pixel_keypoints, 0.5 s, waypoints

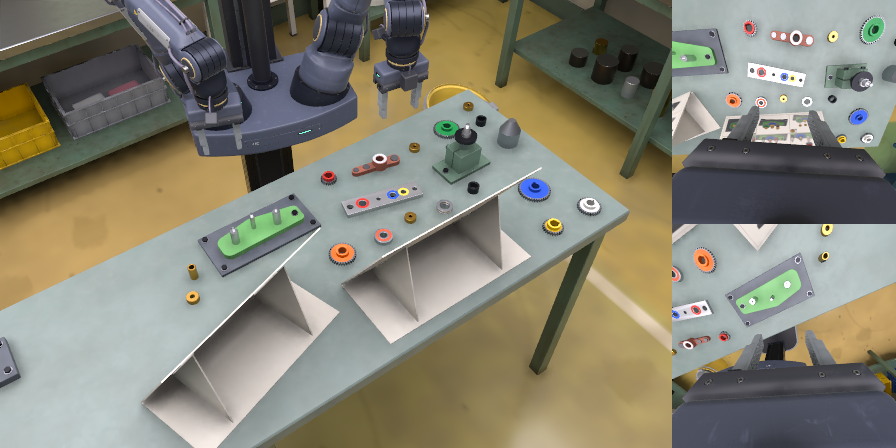R -250 -173 1431, 3 65 76, -97 19 -13, 61. L 142 -264 1466, 2 65 76, 90 -34 26, 70. Base. Camera 2091, -3 -66 -75

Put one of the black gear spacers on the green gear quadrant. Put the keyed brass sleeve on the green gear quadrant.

R349443527373498521347499529 L616329579621378574601396574 B500500500
